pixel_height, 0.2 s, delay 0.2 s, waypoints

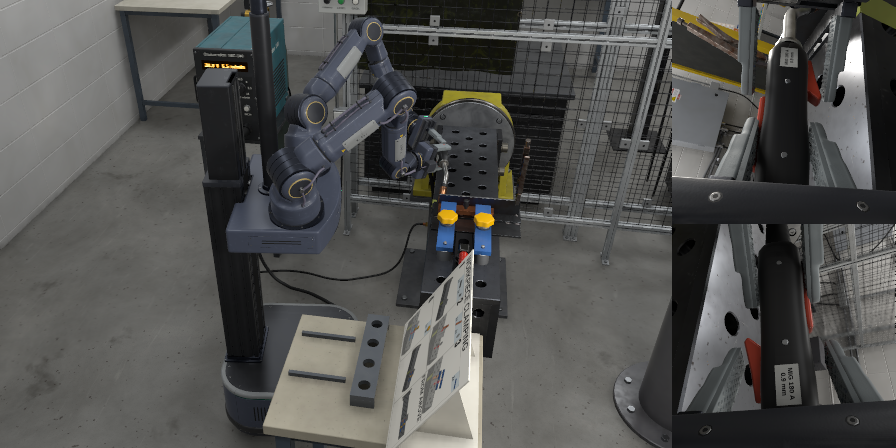R 324 987 1874, 74 24 62, 31 -95 -1, 66. L 322 983 1933, 50 17 -85, -31 95 1, 39. Base. Camera 1177, -1 55 83, 100 2 0

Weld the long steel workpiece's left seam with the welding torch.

R441157190500499500475 L438147195500499501461 B500500500
